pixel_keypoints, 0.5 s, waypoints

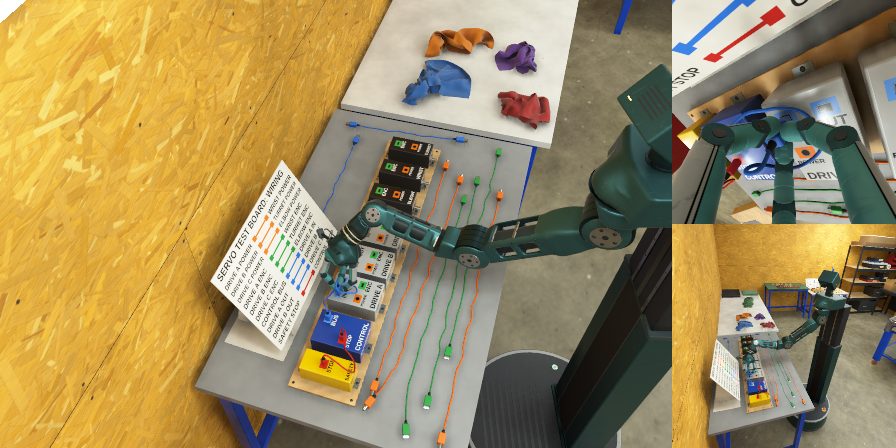R 7 165 1723, -11 82 56, 97 -5 25, 5, tips 0 -13 151, 4 3 148, -13 8 152. Base. Camera 1556, -5 -62 -78

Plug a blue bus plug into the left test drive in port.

R507538503493591501510589504t499531478i472485474m538477464 B500500500
